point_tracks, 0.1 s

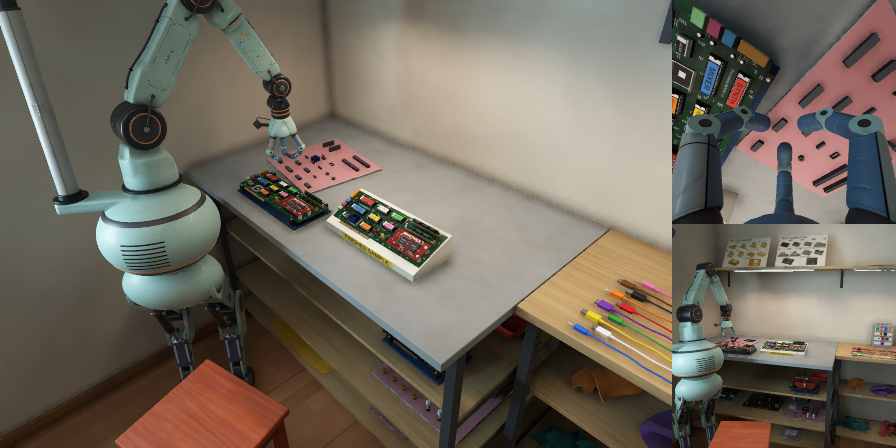R -169 -223 1666, 6 83 55, 74 -40 54, 33, tips 0 -25 133, 21 13 132, -21 13 132. Base. Camera 805, -6 -83 -55
0: (280.9, 123.7, 1.600)
1: (278.7, 159.8, 1.651)
2: (291.2, 154.6, 1.680)
3: (0.000, -0.025, 0.133)
4: (0.021, 0.013, 0.132)
5: (-0.021, 0.013, 0.132)
base: (0.000, 0.000, 0.000)

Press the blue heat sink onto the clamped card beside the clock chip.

0: (297.2, 117.3, 1.640)
1: (294.6, 152.8, 1.692)
2: (306.6, 147.7, 1.721)
3: (0.000, -0.025, 0.132)
4: (0.021, 0.013, 0.133)
